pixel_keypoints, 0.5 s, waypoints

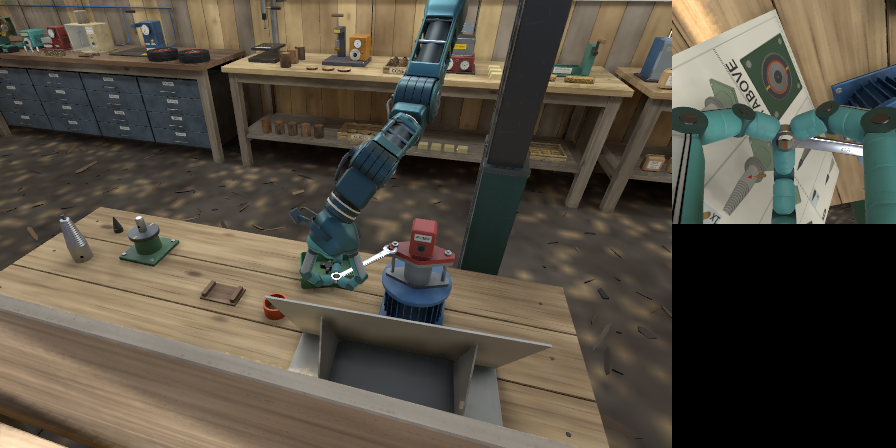R -1 113 721, 1 83 56, 92 -23 31, 13, tips 0 -13 135, 13 7 134, -14 8 135. Base. Camera 692, -1 -83 -56

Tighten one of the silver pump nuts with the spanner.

R498509505494587507504582502t499508495i474493479m527488473 B500500500
